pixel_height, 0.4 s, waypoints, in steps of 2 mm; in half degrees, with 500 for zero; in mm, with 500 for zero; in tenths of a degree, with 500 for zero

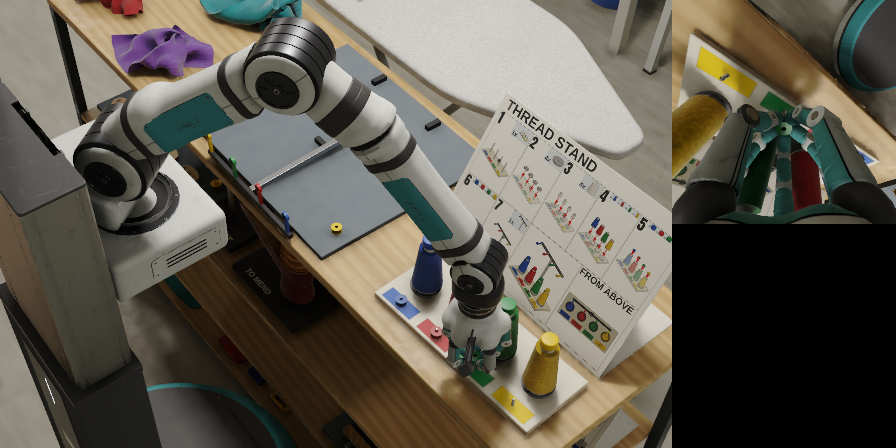R 221 1363 952, 8 99 7, -37 -3 93, 15, tips 0 -16 146, 15 -5 146, 9 13 146, -10 13 146, -15 -5 146. Base. Camera 2259, 0 74 67, 100 0 0

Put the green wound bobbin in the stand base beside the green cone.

R473361438500500500486t500508496i491504495m494492495r506492495l509503495 B500500500
